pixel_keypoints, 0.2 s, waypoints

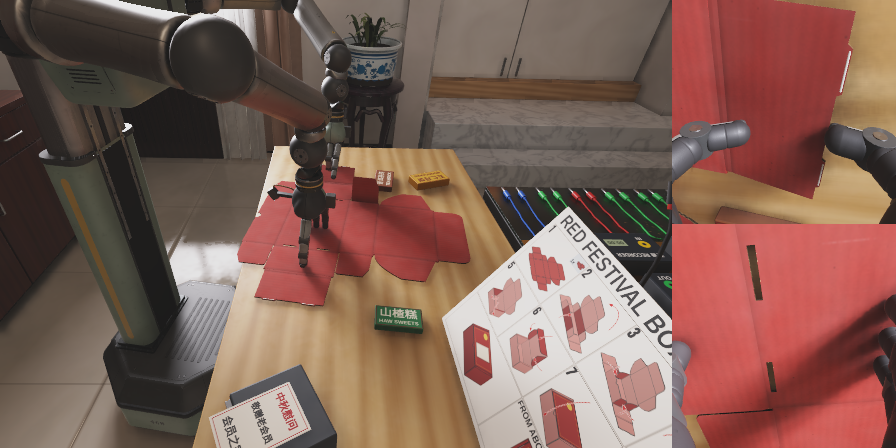R -61 38 923, -2 81 59, 16 -58 80, 126, tips 0 -75 144, 23 72 146, 0 72 146, -23 72 146. L -15 -172 1205, -5 90 44, 15 -43 89, 45, tips 0 35 130, 23 -103 129, 0 -28 130, -23 -103 129. Base. Camera 586, 3 -81 -58

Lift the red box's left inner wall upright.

R473468512468558517479507505t500517505i500497501m500499500r500495502 L496358497496413492493420503t500490496i500500500m500499501r500500500 B500500500
